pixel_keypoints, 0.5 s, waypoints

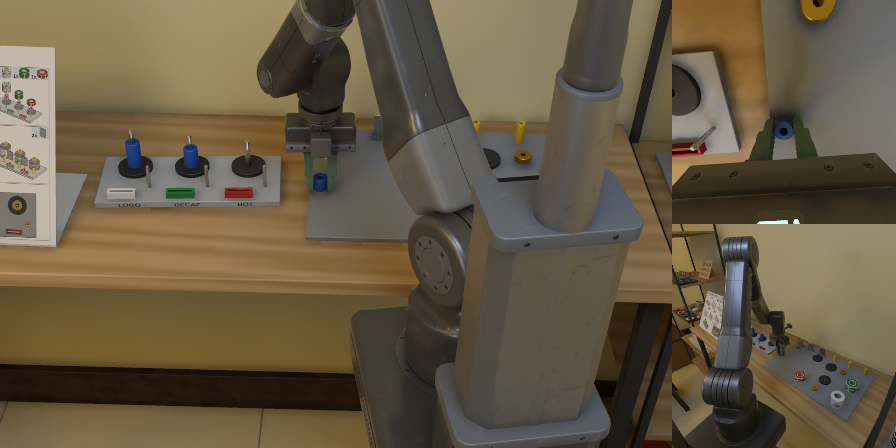R -26 -71 1615, -1 78 63, 100 -1 3, 23. Base. Camera 975, 1 -78 -62

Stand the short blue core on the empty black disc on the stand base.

R482320489476413490487414490 B500500500
